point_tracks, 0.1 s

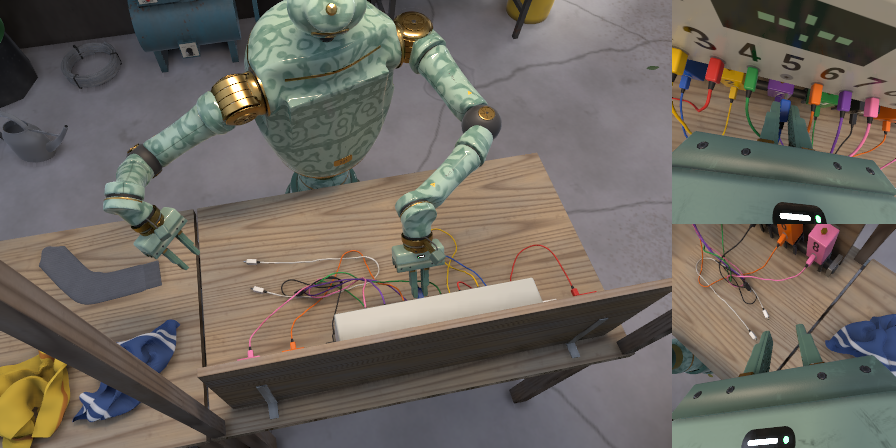R -348 80 1173, 46 63 62, -48 77 -42, 34. L 198 158 1176, 11 90 43, -98 17 -9, 13. Base. Camera 1320, -1 -49 -87
0: (152.3, 224.7, 1.098)
1: (194.3, 247.8, 1.184)
2: (180.4, 265.9, 1.161)
10: (416.5, 245.3, 1.124)
11: (411.9, 291.0, 1.174)
12: (425.2, 288.6, 1.177)
base: (0.000, 0.000, 0.000)

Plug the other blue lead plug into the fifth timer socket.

0: (152.3, 224.8, 1.098)
1: (194.3, 247.9, 1.184)
2: (180.4, 266.0, 1.161)
10: (420.3, 249.9, 1.118)
11: (418.2, 295.3, 1.168)
12: (426.4, 293.7, 1.170)
